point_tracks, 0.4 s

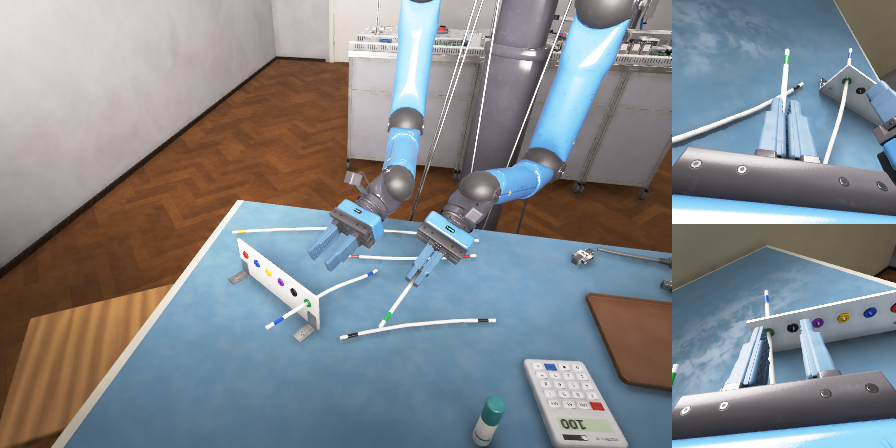R -24 61 748, -67 65 -35, -70 -41 59, 36. L 146 99 736, -62 75 -23, -78 -57 25, 6. Camera 1347, 0 -80 -60
0: (363.4, 214.5, 0.789)
1: (332.3, 262.6, 0.732)
2: (312.2, 249.1, 0.764)
10: (450.0, 227.7, 0.764)
11: (408.1, 272.1, 0.739)
12: (419.8, 280.7, 0.733)

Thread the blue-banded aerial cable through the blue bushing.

0: (363.4, 239.8, 0.777)
1: (332.1, 291.1, 0.719)
2: (311.3, 275.8, 0.750)
10: (459.8, 237.6, 0.758)
11: (419.7, 283.9, 0.732)
12: (429.0, 290.8, 0.727)
